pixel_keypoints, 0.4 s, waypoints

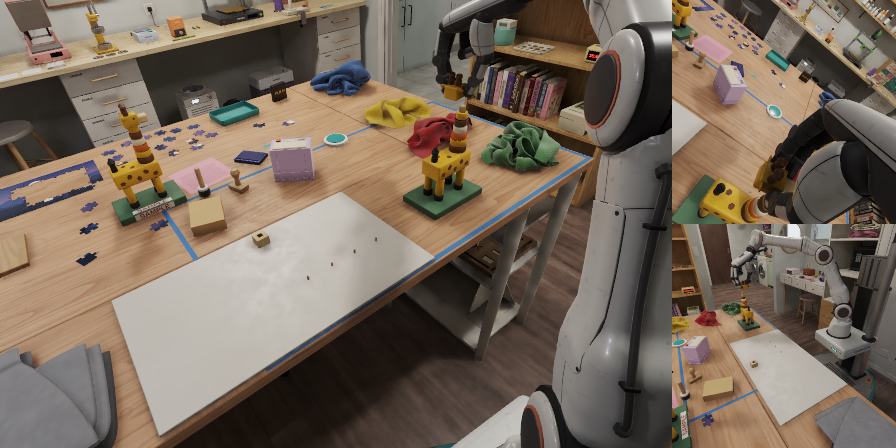R 254 -291 813, 4 76 65, -62 -49 61, 24, tips 21 39 177, 34 86 178, 9 84 178, -14 61 79, -31 59 72. Base. Camera 586, -7 -78 -63

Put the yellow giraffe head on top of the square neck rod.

R643181518638277522627273511t502525493i498487496m499491496r500500499l501499501 B499500500
